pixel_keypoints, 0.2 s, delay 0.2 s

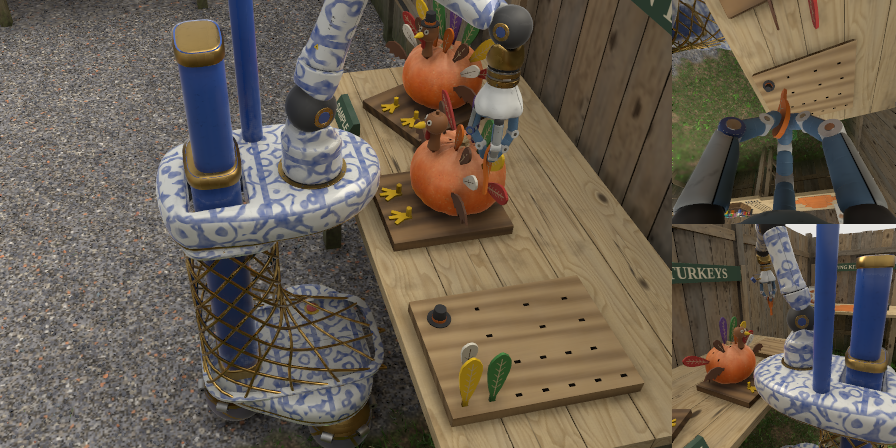R 298 -134 1389, -1 82 57, 80 35 -48, 1, tips 0 -11 145, 6 4 144, -6 5 144. Base. Camera 1230, 0 -73 -68

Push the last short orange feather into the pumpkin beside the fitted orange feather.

R651243537636329532651332533t500523485i490482489m510483489 B500500500
